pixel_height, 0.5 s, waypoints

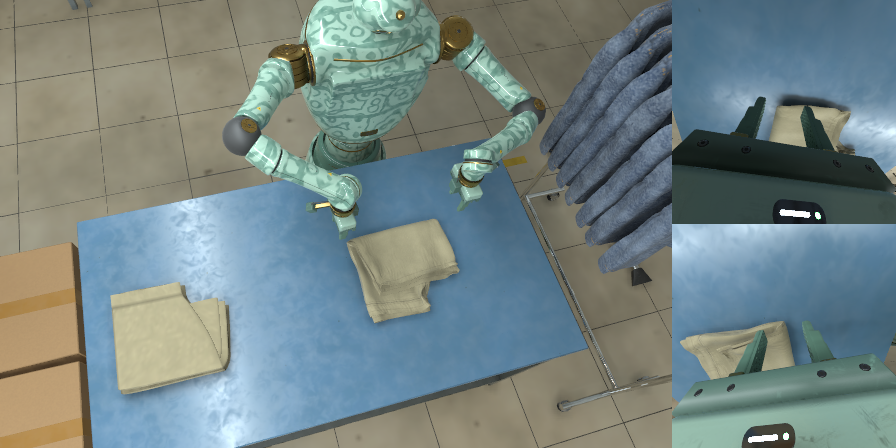R 86 1373 628, 0 100 -2, -32 2 95, 50. L 443 1369 727, 0 100 -2, 28 -2 -96, 50. Base. Camera 1497, 5 91 42, 100 -6 0

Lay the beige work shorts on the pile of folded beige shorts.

R356229096485500495500 L435209101486500496500 B500500500
